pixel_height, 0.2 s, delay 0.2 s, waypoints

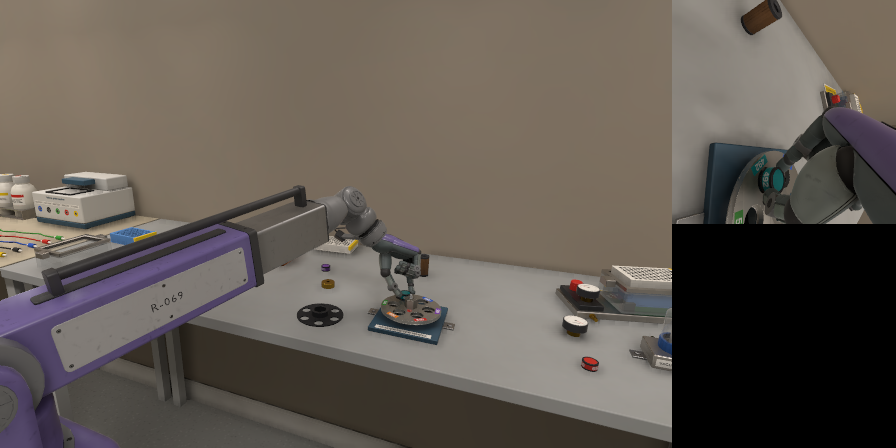R 155 381 825, 20 91 -38, 89 0 46, 5, tips 15 28 121, 16 64 122, 7 33 70, -8 28 64, -17 31 57. Base. Camera 431, 0 27 96, 100 0 0

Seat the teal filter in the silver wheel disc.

R404291045500501500495t501511497i502490497m500500500r500500500l501500502 B500500500
